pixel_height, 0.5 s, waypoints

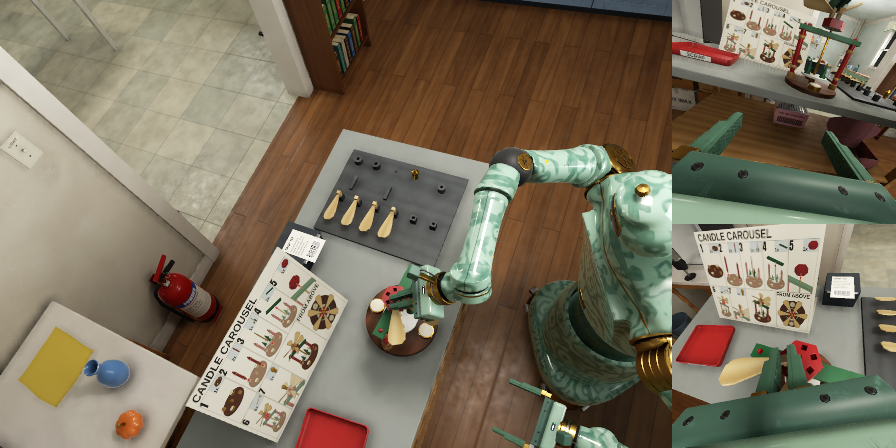R -73 1026 321, -78 63 4, 3 -3 100, 10. L 165 1247 111, -87 17 46, 46 -4 89, 110. Base. Camera 1263, -18 87 46, 98 20 0

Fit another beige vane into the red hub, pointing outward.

R395301238499489500490 L505406017 B500500500
